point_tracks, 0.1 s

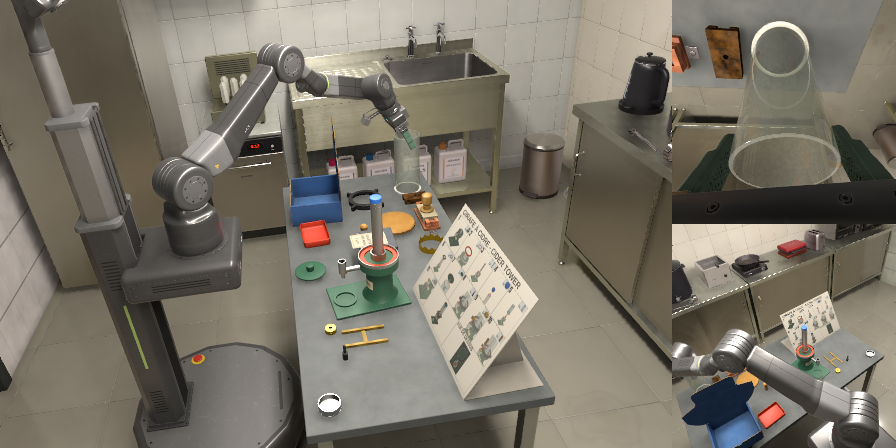R 239 -286 1892, 48 68 56, -28 -48 83, 87. Base. Camera 952, -8 -85 -52
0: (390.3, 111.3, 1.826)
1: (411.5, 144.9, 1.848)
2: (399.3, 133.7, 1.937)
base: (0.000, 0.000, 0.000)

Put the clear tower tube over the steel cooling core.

0: (390.3, 111.3, 1.826)
1: (411.1, 144.6, 1.851)
2: (399.7, 134.0, 1.935)
